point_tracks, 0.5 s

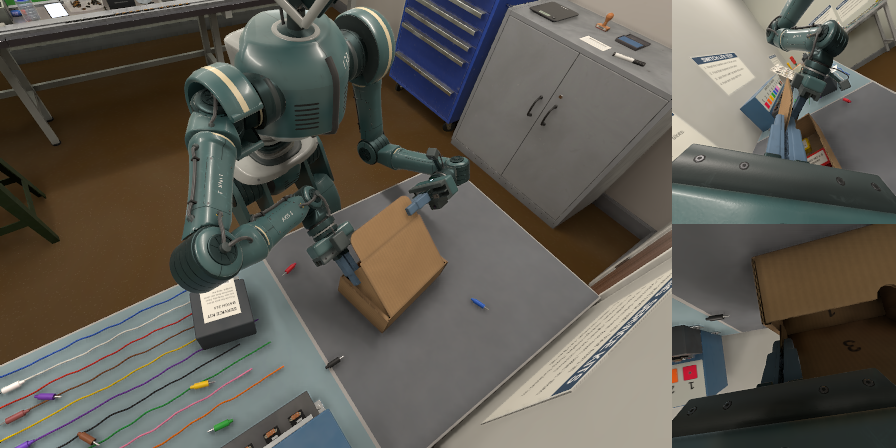R 47 124 806, 56 82 6, 71 -52 48, 3. L 174 -33 842, -71 52 -47, -50 9 86, 2. Base. Camera 813, 9 -60 -79
0: (326.1, 234.0, 0.798)
1: (352.4, 280.4, 0.800)
2: (359.2, 274.5, 0.811)
10: (437.2, 185.3, 0.898)
11: (405.0, 209.6, 0.851)
12: (411.4, 208.5, 0.832)
base: (0.000, 0.000, 0.000)

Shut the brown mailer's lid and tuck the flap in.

0: (311.0, 224.0, 0.825)
1: (339.0, 268.0, 0.802)
2: (349.1, 259.7, 0.817)
10: (437.1, 185.3, 0.898)
11: (405.1, 209.6, 0.850)
12: (410.9, 208.6, 0.833)
